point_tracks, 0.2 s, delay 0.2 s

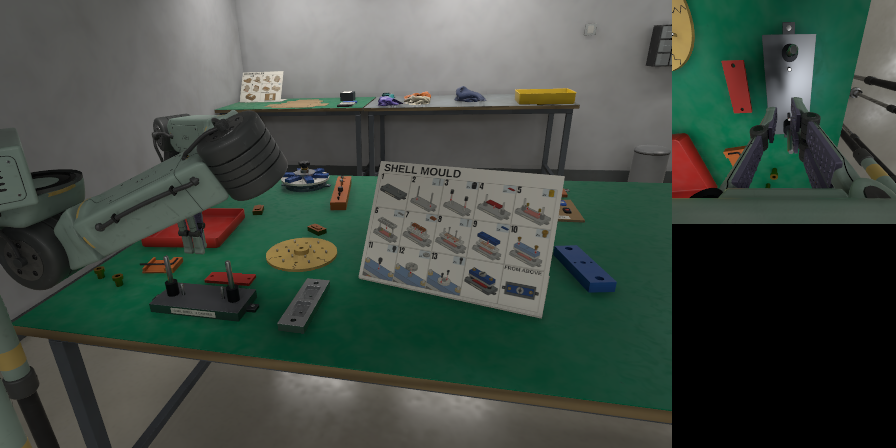R -308 43 983, 6 92 38, -26 38 -89, 17. Base. Camera 552, -5 -92 -38
0: (186.3, 190.9, 0.938)
1: (200.8, 238.9, 1.000)
2: (191.8, 245.9, 0.967)
base: (0.000, 0.000, 0.000)

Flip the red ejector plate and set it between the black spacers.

0: (190.4, 193.3, 0.952)
1: (207.2, 238.3, 1.025)
2: (192.6, 249.9, 0.970)
